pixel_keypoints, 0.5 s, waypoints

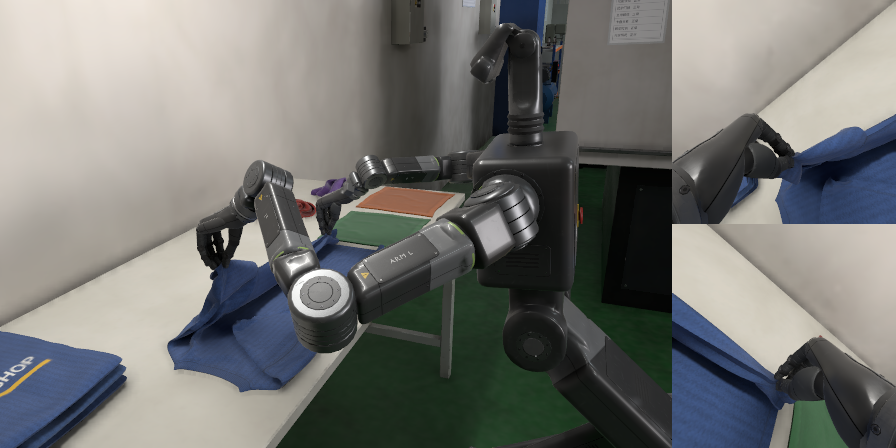R -26 18 1589, -10 92 39, -91 -25 34, 0, tips 12 42 125, 21 53 126, 1 51 126, -12 47 122, -27 49 110. L -233 73 1134, -11 92 38, 91 25 -34, 0, tips 15 -39 125, 22 -50 126, 8 -50 126, -12 -47 122, -28 -49 109. Base. Camera 1405, -3 -94 -33

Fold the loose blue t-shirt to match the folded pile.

R491452504490512503484510503t509544475i498476488m504486492r500500500l500500500 L383474506386557506378553506t506455474i496524488m496513493r500500500l500500500 B497500501
